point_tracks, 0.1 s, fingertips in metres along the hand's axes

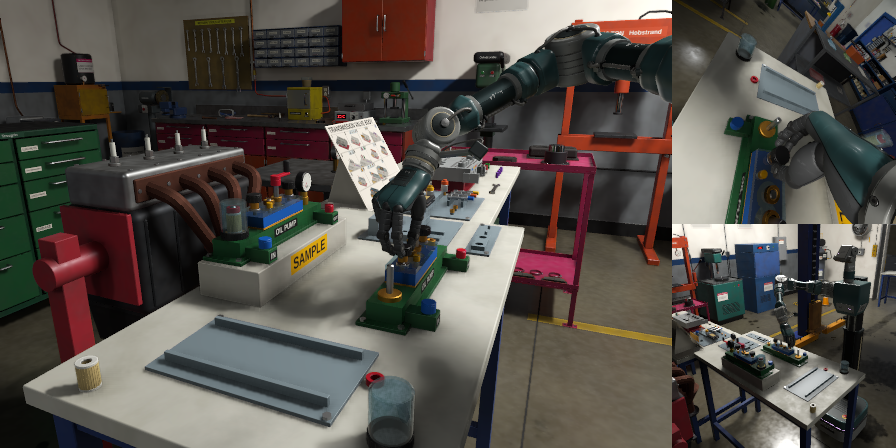R 118 40 859, 1 96 28, -72 20 -66, 23, tips 14 25 124, 25 63 125, 6 63 126, -10 43 55, -22 42 50. Base. Camera 392, -1 -96 -28
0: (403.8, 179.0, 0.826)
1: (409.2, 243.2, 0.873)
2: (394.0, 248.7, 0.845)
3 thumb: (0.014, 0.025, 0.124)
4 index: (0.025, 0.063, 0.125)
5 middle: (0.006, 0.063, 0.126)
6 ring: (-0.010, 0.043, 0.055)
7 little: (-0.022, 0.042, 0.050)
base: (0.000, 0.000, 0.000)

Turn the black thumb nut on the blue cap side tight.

0: (404.0, 179.4, 0.825)
1: (409.0, 243.0, 0.875)
2: (394.6, 249.3, 0.844)
3 thumb: (0.014, 0.023, 0.124)
4 index: (0.025, 0.064, 0.125)
5 middle: (0.005, 0.065, 0.126)
